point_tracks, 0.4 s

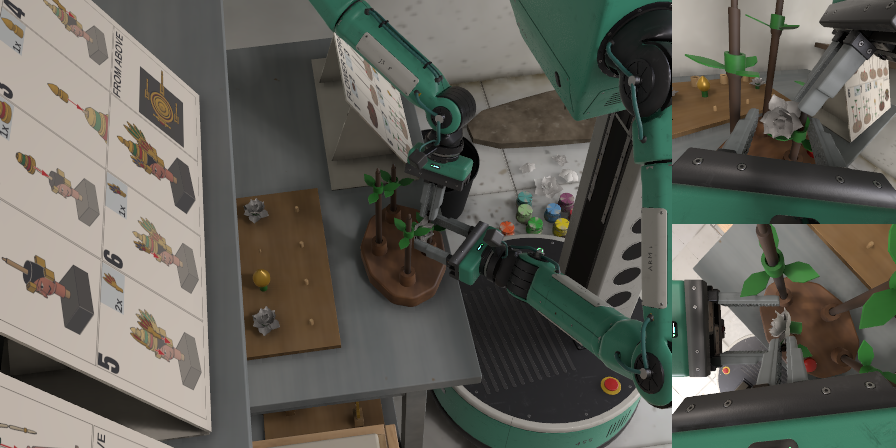R 175 -24 1660, -13 84 53, -89 -33 31, 7. L 178 17 1664, -80 -38 46, 58 -66 47, 60. Camera 1467, -5 -61 -79
0: (440.4, 153.7, 1.597)
1: (434.9, 212.5, 1.656)
2: (421.4, 207.8, 1.665)
10: (485.8, 257.2, 1.608)
11: (440.8, 218.1, 1.683)
12: (418.1, 246.3, 1.645)

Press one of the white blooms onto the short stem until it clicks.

0: (440.4, 153.8, 1.597)
1: (433.0, 211.8, 1.657)
2: (423.2, 208.3, 1.664)
10: (485.2, 257.0, 1.610)
11: (440.2, 217.9, 1.684)
12: (417.6, 246.2, 1.646)
